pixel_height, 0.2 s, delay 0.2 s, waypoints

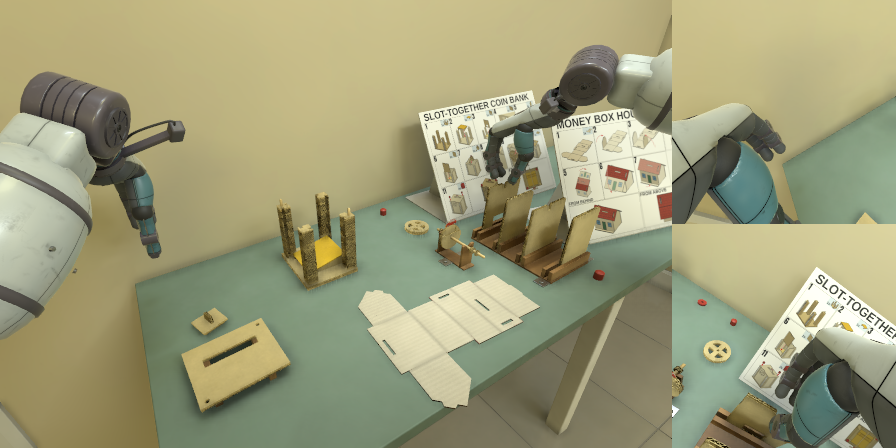R 372 356 801, 0 100 0, -50 0 87, 22, tips 21 37 153, 30 79 154, 6 79 154. L -343 315 547, 0 100 0, 50 0 -86, 98, tips 21 1 153, 30 -117 155, 6 -117 155. Base. Camera 517, -3 51 86, 100 6 0

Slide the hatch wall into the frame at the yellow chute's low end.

R502184131500500500499t500500500i500500500m500500500 L148230201500500500501m500500500 B501500500
